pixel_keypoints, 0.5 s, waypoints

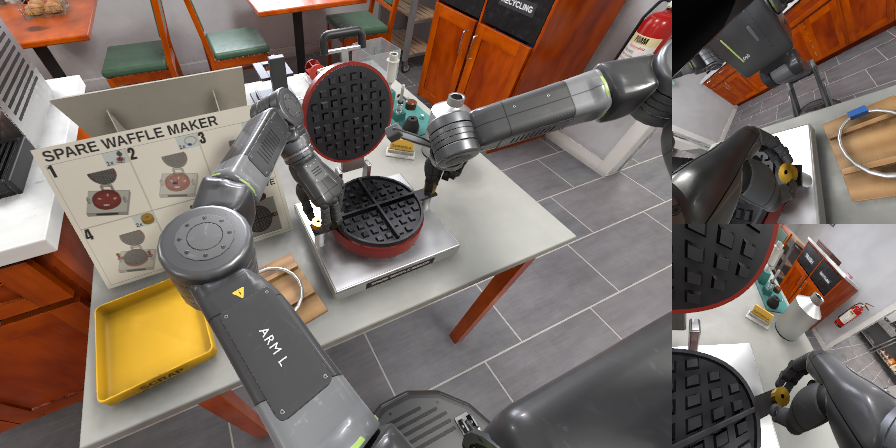R 217 -88 717, 0 64 77, 41 -70 59, 22, tips 16 28 124, 24 64 125, 6 65 125, -10 40 65, -21 39 59. L -36 -6 646, -1 64 77, -75 -51 42, 22, tips 15 -27 124, 24 -64 125, 6 -64 126, -10 -41 65, -21 -39 60. Base. Camera 1394, 0 -64 -77

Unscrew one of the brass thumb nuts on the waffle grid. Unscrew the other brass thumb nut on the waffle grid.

R607375499597446508589437491t500516495i499492498m499493497r500500494l502500495 L479428500475497481487491519t502482495i498509498m500508497r500500495l501499496 B500500500
